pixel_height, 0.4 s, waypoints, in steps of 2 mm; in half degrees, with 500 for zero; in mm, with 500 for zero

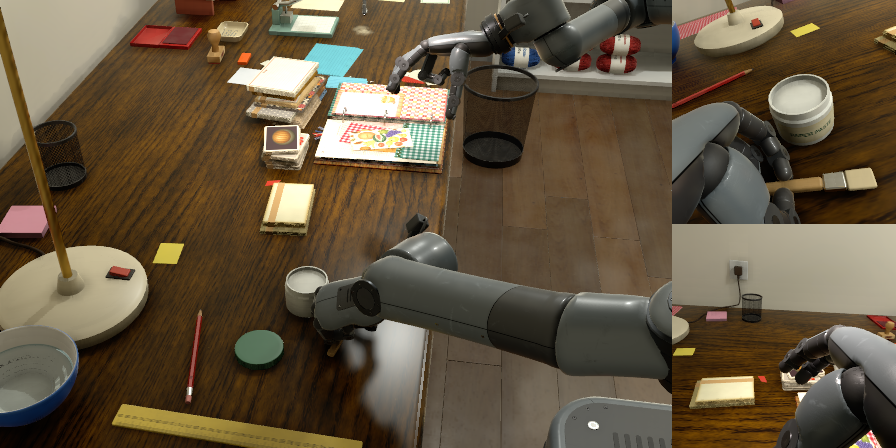R 132 609 1166, -42 82 -38, -83 -18 53, 88, tips 17 -6 124, 28 99 125, 6 100 125, -13 40 66. L 6 790 830, 9 93 35, 99 -6 -10, 0, tips 17 -33 107, 25 -54 109, 6 -44 69, -13 -40 61. Camera 1544, -1 59 80, 100 1 0

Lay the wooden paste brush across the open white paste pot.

R422096468500500500501t500500500i500500500m500500500r500500500 L346306395t500498499i500503498m500500499r500499499
